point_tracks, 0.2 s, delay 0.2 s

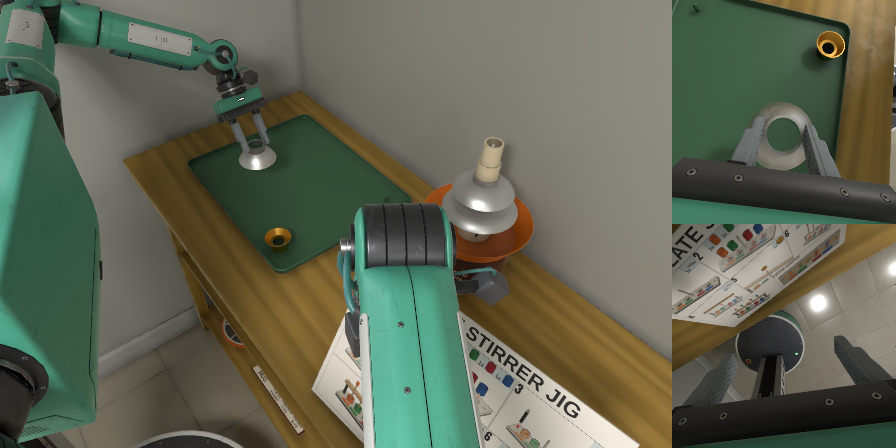R 58 166 575, 2 71 70, 29 67 -68, 110. L -193 -194 1238, 35 89 29, -79 45 -42, 44. Camera 878, -2 -71 -71
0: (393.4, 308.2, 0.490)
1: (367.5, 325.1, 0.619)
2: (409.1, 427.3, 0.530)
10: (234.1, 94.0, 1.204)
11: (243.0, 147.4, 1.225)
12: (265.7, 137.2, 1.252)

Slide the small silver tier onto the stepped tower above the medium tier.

0: (393.6, 308.4, 0.490)
1: (367.7, 325.0, 0.619)
2: (409.3, 427.3, 0.531)
10: (264.9, 82.4, 1.134)
11: (276.0, 138.3, 1.158)
12: (295.7, 129.1, 1.180)
